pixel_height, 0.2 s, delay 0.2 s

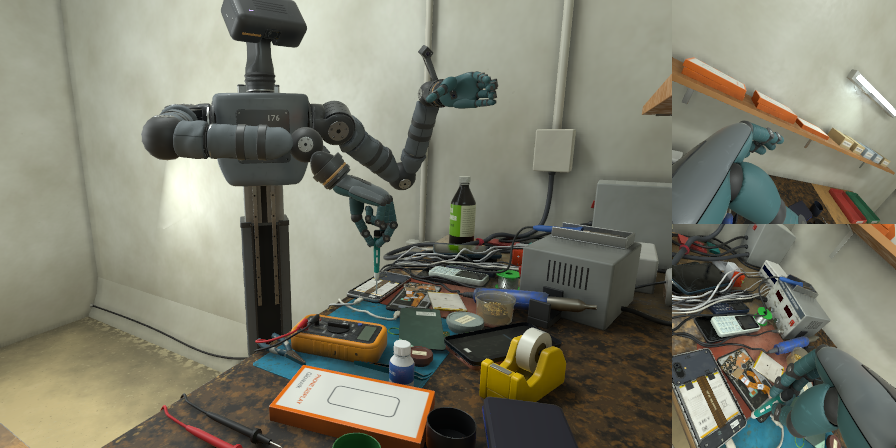R 73 212 810, 12 99 1, 99 -12 -4, 1, tips 14 38 124, 25 55 126, 6 53 125, -10 43 56, -22 42 51. L 250 -69 923, -39 24 -89, -87 23 44, 96, tips 15 12 123, 21 -106 124, 4 -106 125, -13 -107 122, -28 -104 102. Camera 342, 0 22 98, 100 1 0

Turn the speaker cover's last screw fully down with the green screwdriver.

R376239129500442500499t502508497i498494498m500497499r500500500l500500500 L458090411500500500500
